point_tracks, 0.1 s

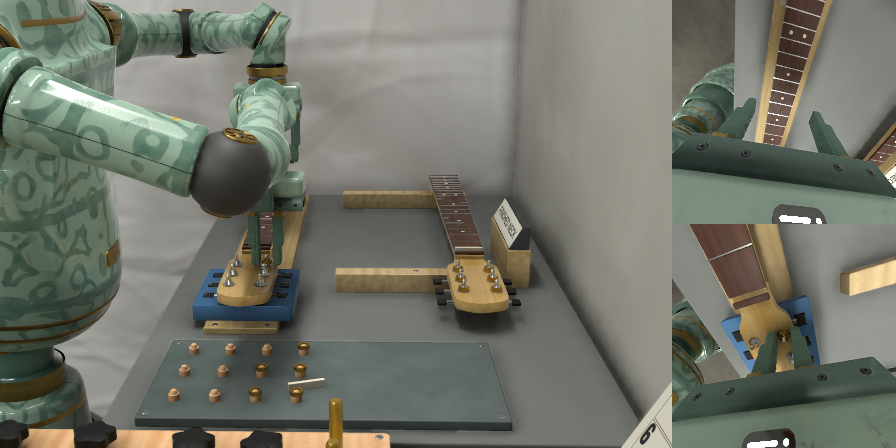R -100 45 1289, 1 96 29, 100 2 -8, 20. L -114 -120 1531, 1 96 29, 100 0 -3, 75. Base. Camera 469, -1 -96 -29
0: (263.6, 173.6, 1.254)
1: (252.4, 254.1, 1.291)
2: (279.7, 254.7, 1.287)
10: (266.6, 83.3, 1.496)
11: (296.4, 153.3, 1.530)
12: (241.1, 153.4, 1.533)
base: (0.000, 0.000, 0.000)

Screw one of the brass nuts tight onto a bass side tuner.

0: (263.9, 173.3, 1.253)
1: (253.2, 256.1, 1.280)
2: (279.2, 252.4, 1.296)
10: (266.6, 83.4, 1.496)
11: (296.4, 153.4, 1.530)
12: (241.1, 153.5, 1.533)
